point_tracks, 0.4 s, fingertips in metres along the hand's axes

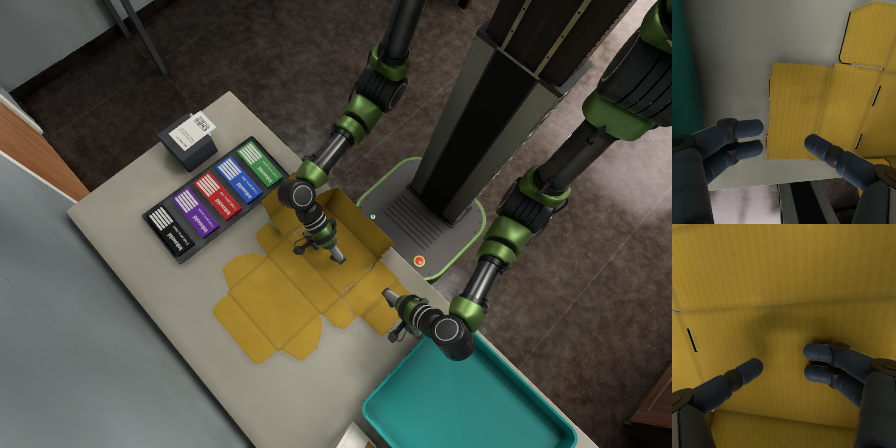R -27 79 1175, 9 47 88, -69 -61 40, 39, tips 0 -29 129, 12 27 131, -12 27 130. L 163 229 1091, -14 21 97, -68 -73 6, 39, tips 0 29 129, 12 -28 131, -12 -28 130. Base. Camera 1943, 2 -33 -94
0: (320.4, 231.6, 1.070)
1: (332.6, 258.0, 1.164)
2: (318.4, 244.6, 1.187)
3 thumb: (0.000, -0.029, 0.129)
4 index: (0.012, 0.027, 0.131)
5 middle: (-0.012, 0.027, 0.130)
10: (412.5, 311.4, 0.974)
11: (390.0, 303.0, 1.092)
12: (405.7, 320.1, 1.089)
13 thumb: (0.000, 0.029, 0.129)
14 index: (0.012, -0.028, 0.131)
15 middle: (-0.012, -0.028, 0.130)
base: (0.000, 0.000, 0.000)

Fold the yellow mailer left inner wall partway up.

0: (320.4, 232.2, 1.082)
1: (334.1, 259.5, 1.172)
2: (318.1, 244.7, 1.200)
3 thumb: (0.000, -0.028, 0.129)
4 index: (0.012, 0.034, 0.134)
5 middle: (-0.012, 0.035, 0.136)
10: (410.2, 312.5, 0.987)
11: (388.2, 303.9, 1.105)
12: (403.9, 321.0, 1.101)
13 thumb: (0.000, 0.028, 0.129)
14 index: (0.012, -0.029, 0.131)
15 middle: (-0.012, -0.028, 0.131)
